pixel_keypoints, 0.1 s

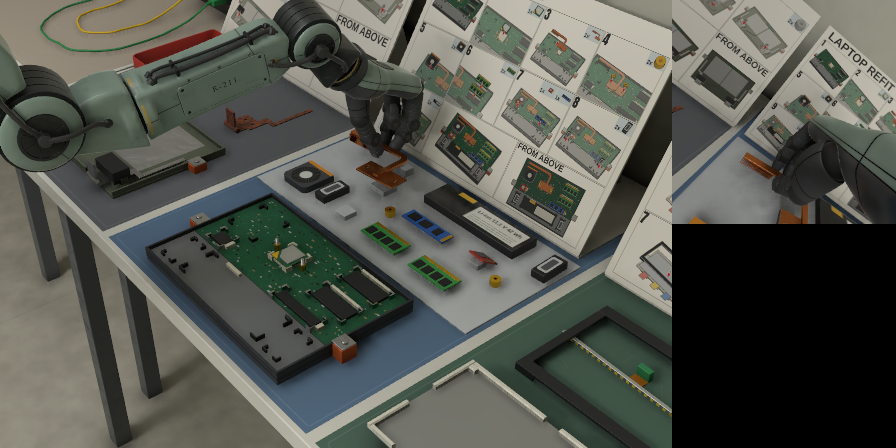R 69 -119 1447, 9 78 62, 79 -44 44, 5, tips 19 43 149, 31 68 151, 8 68 150, -14 50 69. Base. Camera 790, -3 -81 -58

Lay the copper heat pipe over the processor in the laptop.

R524275477525390479536383477t502517494i498491497m499492496r500500500 B500500500
